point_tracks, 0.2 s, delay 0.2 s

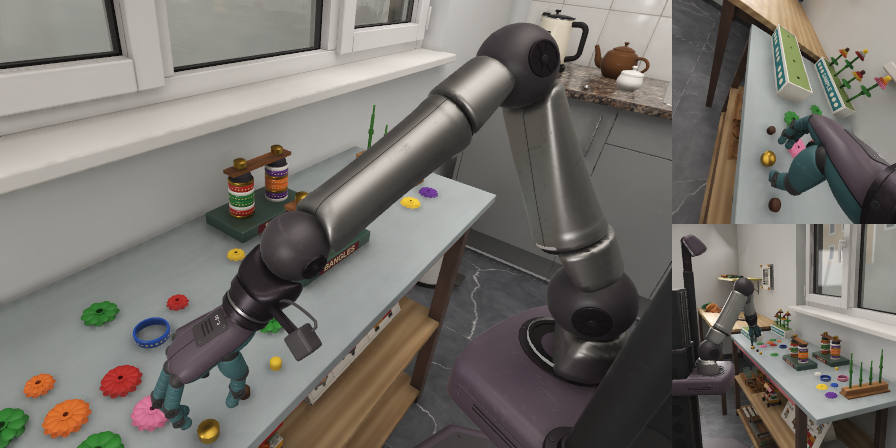R -158 224 530, -8 84 53, -90 16 -39, 42, tips 15 18 124, 23 75 125, 6 75 125, -10 40 66, -22 39 60. Base. Camera 536, 8 -85 -53
0: (198.1, 337.1, 0.466)
1: (232.0, 397.2, 0.542)
2: (180.6, 413.9, 0.518)
3: (0.015, 0.018, 0.124)
4: (0.023, 0.075, 0.125)
5: (0.006, 0.075, 0.125)
6: (-0.010, 0.040, 0.066)
7: (-0.022, 0.039, 0.060)
base: (0.000, 0.000, 0.000)

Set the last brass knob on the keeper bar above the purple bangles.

0: (196.3, 340.7, 0.463)
1: (230.5, 400.7, 0.539)
2: (178.3, 417.7, 0.514)
7: (-0.021, 0.039, 0.060)
